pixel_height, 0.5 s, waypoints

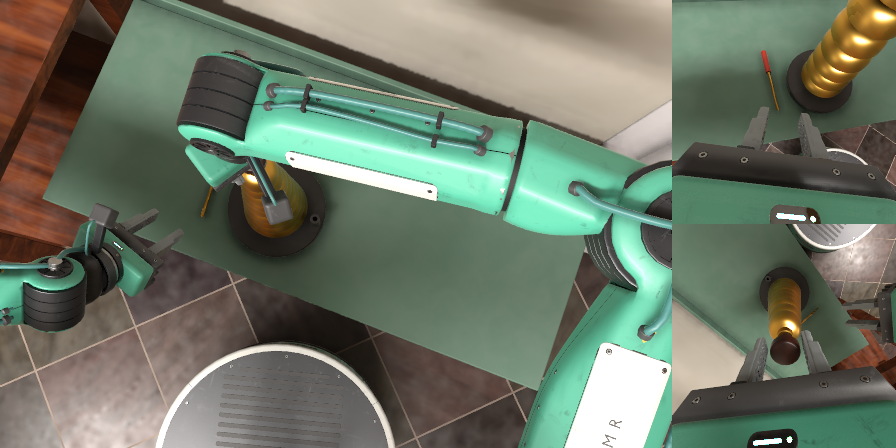R -94 737 183, 0 100 0, -80 0 -61, 43. L -253 925 129, 40 77 50, 78 0 -63, 38. Base. Camera 1081, 1 99 14, 100 -1 0

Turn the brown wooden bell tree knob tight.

R253161344499477500484 L161226156 B500500500
